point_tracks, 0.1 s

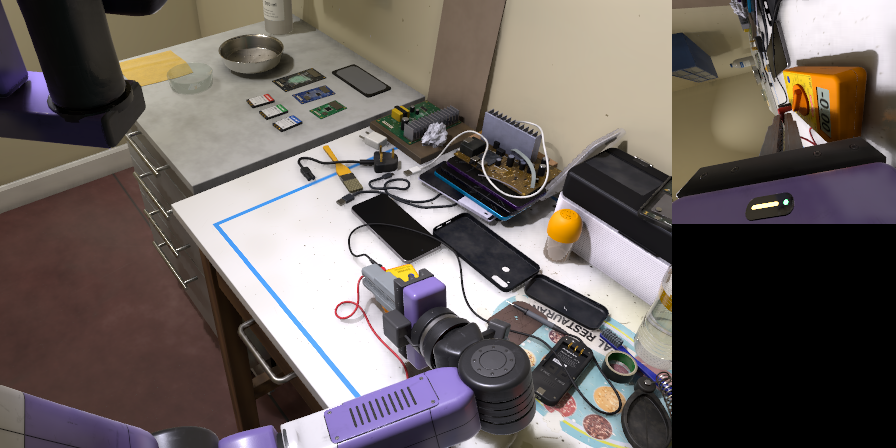R 52 75 851, -45 -36 82, 10 89 45, 6. Camera 667, -1 -75 -66
0: (420.7, 318.9, 0.753)
1: (371.7, 268.8, 0.845)
2: (373.1, 284.5, 0.857)

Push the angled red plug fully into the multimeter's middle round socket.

0: (420.1, 316.6, 0.754)
1: (371.6, 274.3, 0.852)
2: (373.1, 286.8, 0.860)
